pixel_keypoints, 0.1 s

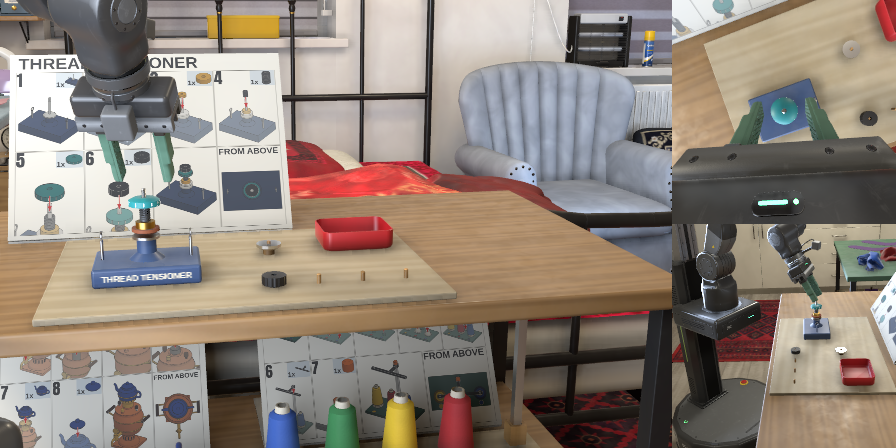R -234 -66 1011, 3 73 69, 100 2 -7, 49. Camera 328, 0 -97 -24

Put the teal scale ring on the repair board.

R287298501
